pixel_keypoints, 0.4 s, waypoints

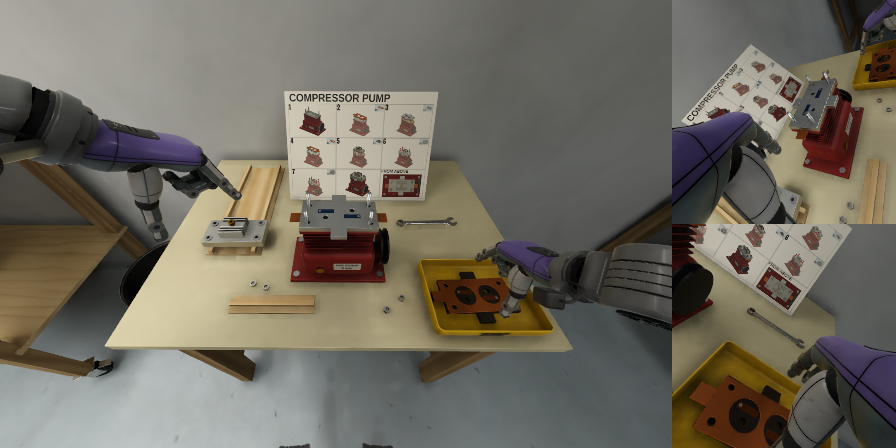R 302 112 434, -1 67 75, 2 -75 67, 68, tips 15 -10 124, 15 104 124, 6 43 74, -10 41 66. L -196 -19 326, 0 67 74, -68 55 -49, 67, tips 15 10 123, 16 -102 125, 6 -43 74, -10 -41 66. Base. Head 0 48. Camera 476, 0 -67 -74

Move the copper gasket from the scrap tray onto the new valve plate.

R694531502665621497643555506t500494498i501507497m499502509r500499503 L315359501331505495394457503t500500500i500498499m500500500r500500499 B500500500
